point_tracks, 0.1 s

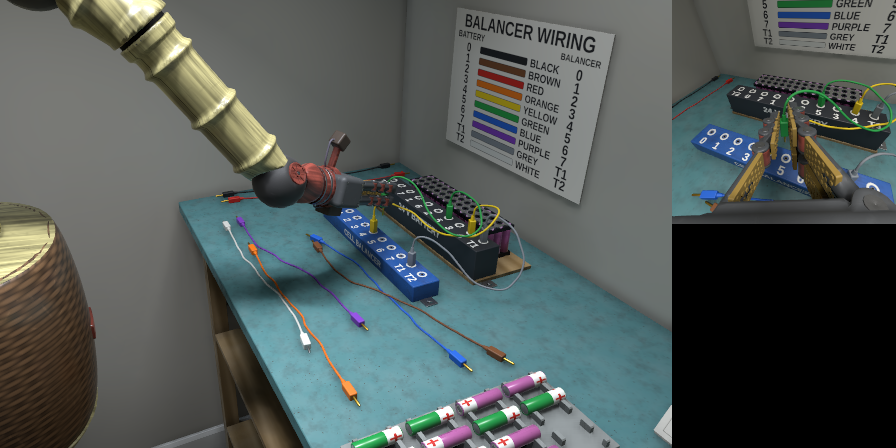R 88 -60 1082, 63 2 78, 74 29 -61, 11. Base. Camera 576, 0 -89 -45
0: (342.3, 187.3, 0.989)
1: (375.1, 189.6, 1.091)
2: (387.8, 193.8, 1.073)
base: (0.000, 0.000, 0.000)

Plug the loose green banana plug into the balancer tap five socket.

0: (341.8, 206.0, 1.005)
1: (376.8, 205.9, 1.104)
2: (385.0, 208.8, 1.091)
